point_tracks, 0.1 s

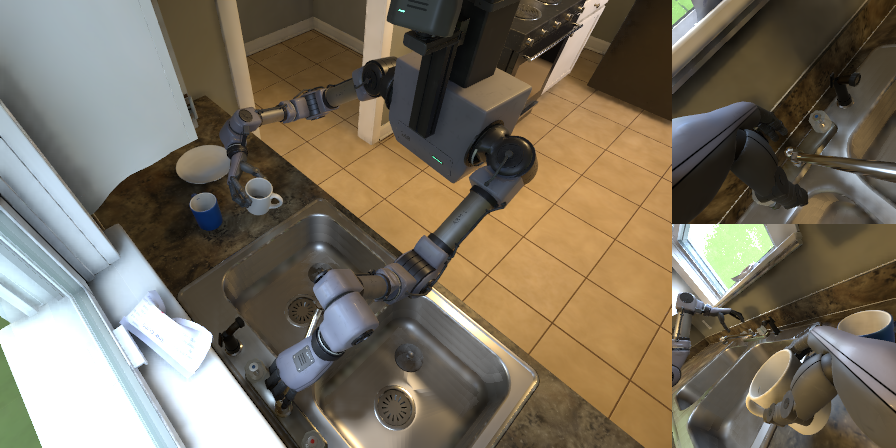R -235 -97 1149, 74 67 2, -56 64 -52, 72, tips 14 6 125, 25 95 127, 5 91 125, -15 91 121, -37 91 108. L -77 306 786, -1 62 79, 92 -30 25, 80, tips 15 1 124, 25 -94 125, 5 -94 125, -15 -95 122, -38 -94 107. Base. Camera 950, 1 -62 -78
0: (227.3, 164.0, 1.147)
1: (267.1, 181.7, 1.173)
2: (246.6, 200.1, 1.125)
3: (0.014, 0.006, 0.125)
4: (0.025, 0.095, 0.127)
5: (0.005, 0.091, 0.125)
6: (-0.015, 0.091, 0.121)
7: (-0.037, 0.091, 0.108)
10: (293.4, 350.5, 0.692)
11: (320.2, 361.8, 0.799)
12: (274.4, 381.0, 0.774)
13: (0.015, 0.001, 0.124)
14: (0.025, -0.094, 0.125)
15: (0.005, -0.094, 0.125)
16: (-0.015, -0.095, 0.122)
17: (-0.038, -0.094, 0.107)
base: (0.000, 0.000, 0.000)

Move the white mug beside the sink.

0: (228.6, 166.7, 1.138)
1: (266.5, 187.1, 1.158)
2: (248.4, 202.2, 1.119)
3: (0.018, 0.050, 0.116)
4: (0.024, 0.079, 0.129)
5: (0.005, 0.073, 0.122)
6: (-0.015, 0.085, 0.122)
7: (-0.037, 0.091, 0.109)
10: (293.4, 350.4, 0.692)
11: (320.2, 361.6, 0.799)
12: (274.3, 380.9, 0.774)
16: (-0.016, -0.095, 0.122)
